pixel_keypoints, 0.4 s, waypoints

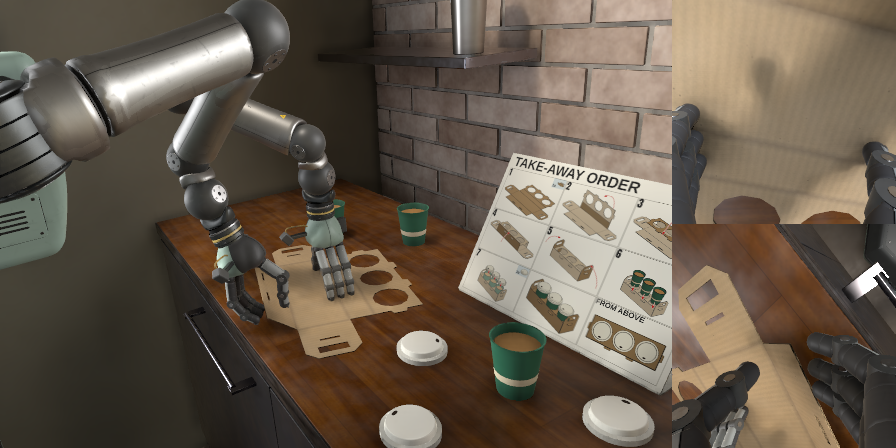R -126 154 1020, 45 85 26, -88 37 29, 40, tips 0 -30 145, 23 28 146, 0 28 146, -23 31 147. L -18 119 1196, 9 93 36, -38 -30 88, 126, tips 0 76 145, 23 -75 146, 0 -75 146, -23 -74 146. Base. Camera 1452, -8 -93 -36

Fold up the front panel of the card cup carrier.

R414521498458593498431609498t500500500i500500500m500501501r500496499 L485513505480569502502606509t500495502i500504501m500503501r500503501 B500500500
